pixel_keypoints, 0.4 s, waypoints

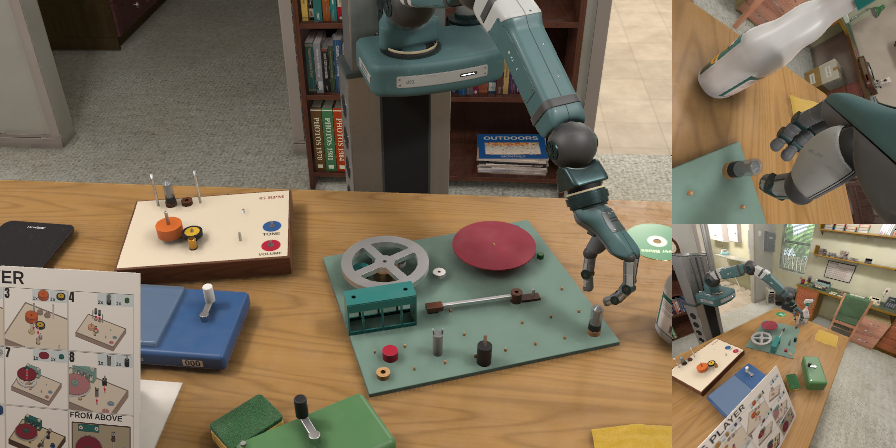R 425 106 1248, -15 90 42, 63 41 -66, 26, tips 15 26 125, 24 68 126, 6 67 126. Base. Camera 924, -6 -82 -57

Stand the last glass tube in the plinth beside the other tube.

R781526518750614515771632518t500500500i500500500m500500500 B500500500
